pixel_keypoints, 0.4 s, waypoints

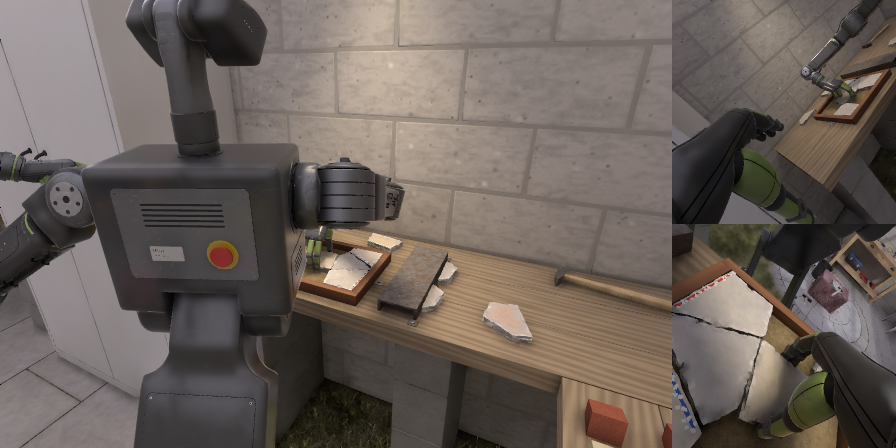R -42 102 1179, 3 92 40, -43 37 -82, 80, tips 16 -2 126, 24 93 126, 7 92 125, -10 43 56, -22 42 51. L -615 -64 970, 43 70 57, -75 63 -20, 96, tips 15 12 123, 21 -106 124, 4 -106 125, -13 -107 122, -28 -104 102. Base. Camera 603, -2 -91 -41

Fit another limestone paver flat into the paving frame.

R483495495491541490478560500t500519501i498488501m500490499r500500500l501499500 L210403500
